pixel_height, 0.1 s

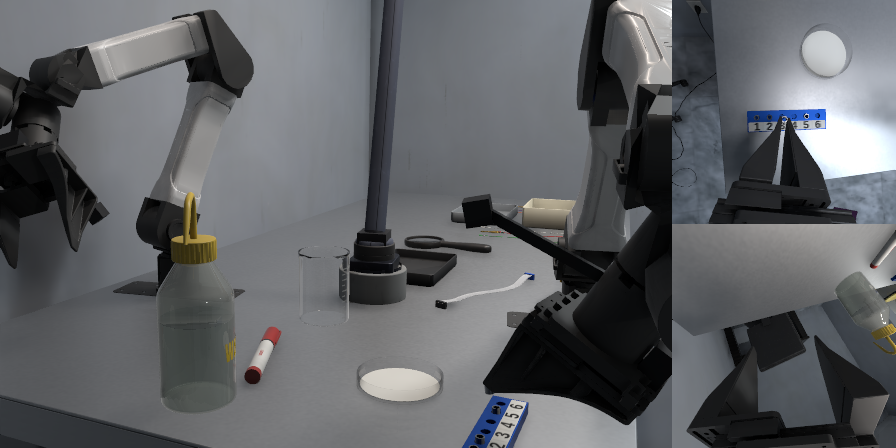R -349 169 758, 18 67 -72, 96 -27 -1, 75. L 137 221 513, -40 86 31, 62 0 79, 7. Camera 285, 0 18 98, 100 0 0

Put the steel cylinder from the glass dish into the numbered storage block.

L497388054499500499496
